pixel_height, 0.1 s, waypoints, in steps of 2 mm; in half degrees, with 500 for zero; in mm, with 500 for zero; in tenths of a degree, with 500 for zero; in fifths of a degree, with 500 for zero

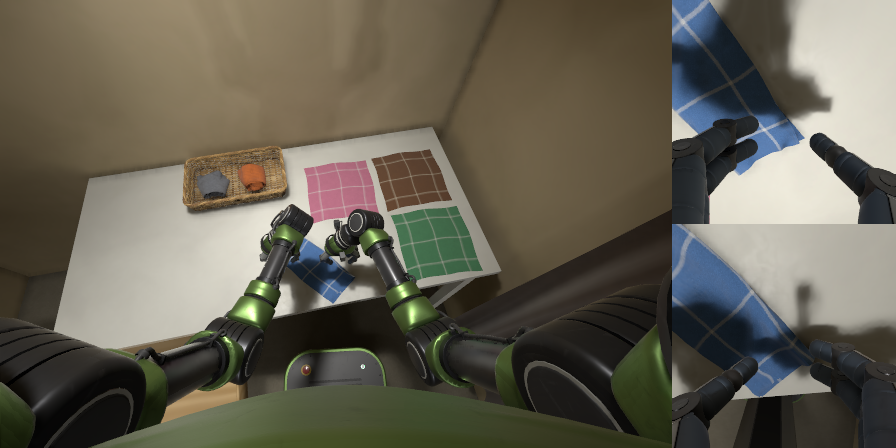R 13 917 353, 2 100 0, 98 -2 21, 46, tips 0 -32 145, 12 31 147, -12 31 147. L -176 919 357, 0 100 0, -97 0 -24, 46, tips 0 32 145, 12 -31 147, -12 -31 147. Base. Head -3 62. Camera 1814, 0 88 47, 100 0 0

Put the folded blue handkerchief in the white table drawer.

R338248451500528501505t500498500i500502500m500502500 L287259451501529500505t500503500i500498500m500498500 B500500499
